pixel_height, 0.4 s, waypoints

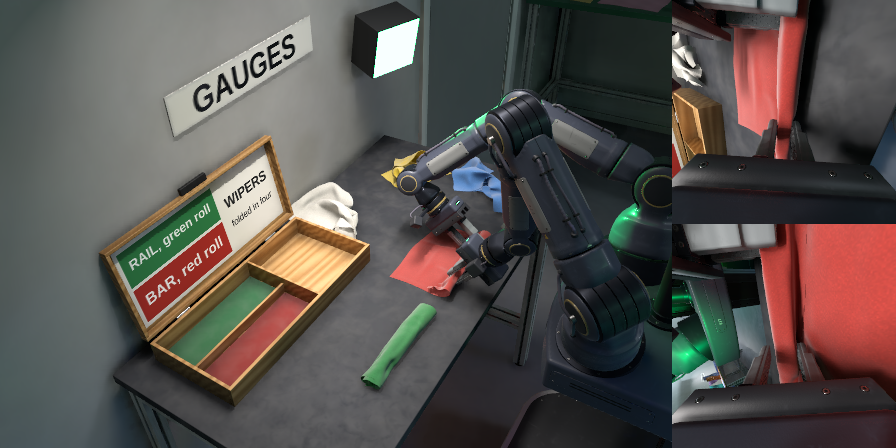R 278 1037 1216, 65 61 -45, -51 79 34, 35. L 219 1038 1104, -51 79 34, 65 61 -45, 18. Base. Camera 1068, -4 62 79, 100 7 0

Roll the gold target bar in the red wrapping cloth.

R465234049508499511510 L454275028492500488490 B500500500
